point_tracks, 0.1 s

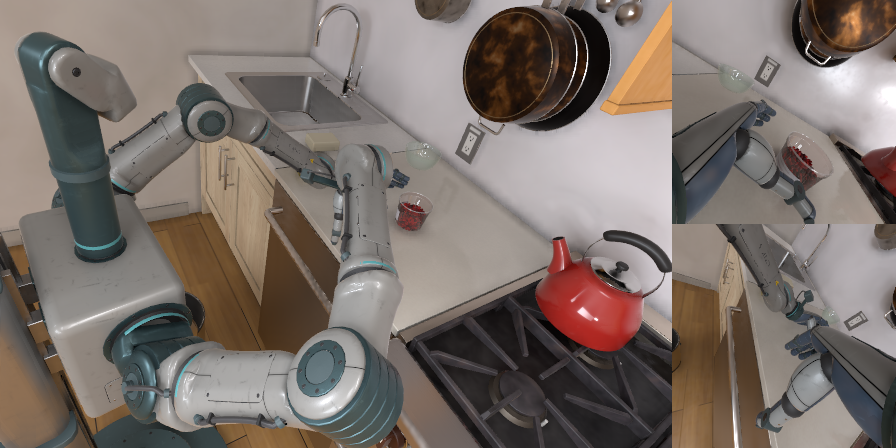R 8 -7 814, -20 76 62, 17 -60 78, 93, tips 15 -10 122, 21 103 119, 4 105 123, -13 105 119, -28 101 98. L 165 -78 1047, 76 64 -11, -54 52 -66, 93, tips 15 24 114, 21 -122 106, 4 -124 109, -12 -124 107, -30 -118 85. Camera 1539, 19 -76 -62
0: (351.8, 171.6, 0.740)
1: (334.2, 236.8, 0.770)
2: (342.9, 204.6, 0.859)
3: (0.015, -0.010, 0.122)
4: (0.021, 0.103, 0.119)
5: (0.004, 0.105, 0.123)
6: (-0.013, 0.105, 0.119)
7: (-0.028, 0.101, 0.098)
10: (362.3, 166.1, 1.061)
11: (387.0, 204.4, 1.010)
12: (405.4, 184.4, 1.084)
13: (0.015, 0.024, 0.114)
14: (0.021, -0.122, 0.106)
15: (0.004, -0.124, 0.109)
16: (-0.012, -0.124, 0.107)
17: (-0.030, -0.118, 0.085)

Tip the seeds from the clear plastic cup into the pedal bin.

0: (351.9, 171.7, 0.740)
1: (334.2, 236.8, 0.770)
2: (343.0, 204.7, 0.859)
10: (364.2, 168.4, 1.061)
11: (389.0, 206.8, 1.010)
12: (407.3, 186.7, 1.085)
13: (0.015, 0.023, 0.115)
14: (0.021, -0.118, 0.109)
15: (0.004, -0.122, 0.111)
16: (-0.012, -0.119, 0.111)
17: (-0.029, -0.114, 0.089)
